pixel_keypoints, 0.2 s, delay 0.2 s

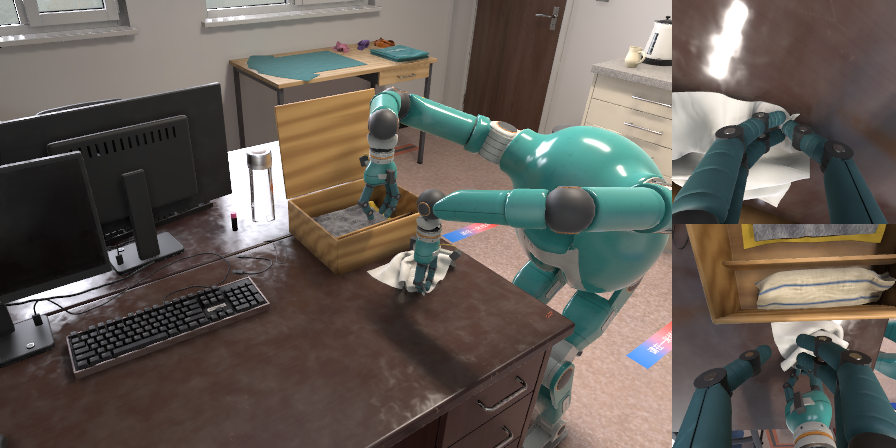R 107 -29 1308, -1 86 51, 83 -28 49, 27, tips 0 -23 145, 12 21 147, -12 21 147. L 219 157 1297, -2 86 51, -47 44 -76, 0, tips 0 7 146, 12 -6 147, -12 -5 147. Base. Camera 810, 1 -86 -51

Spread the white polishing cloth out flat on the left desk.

R544420497533488496550479499t500500500i500500500m500499500 L591529489584593488589585492t500482491i500513495m500513494
